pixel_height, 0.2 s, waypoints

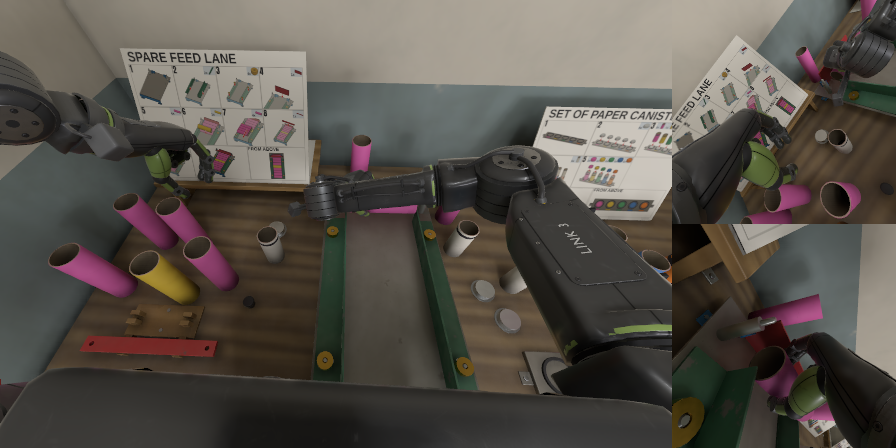R 81 504 426, 56 82 10, 7 -17 98, 47, tips 15 13 124, 24 75 125, 7 76 125, -10 43 56, -22 42 51. L -249 317 309, 0 100 -1, -46 -1 -89, 30, tips 15 -24 124, 23 -69 125, 6 -69 125, -10 -40 66, -21 -39 60. Base. Head 3 55. Camera 606, 0 82 57, 100 0 0

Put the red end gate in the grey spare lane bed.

R365202097500500500485t501519497i500492499m500491498r500500500l501500500 L193182289500500500499t500500500m500500500r500500500l501500499 B500500500
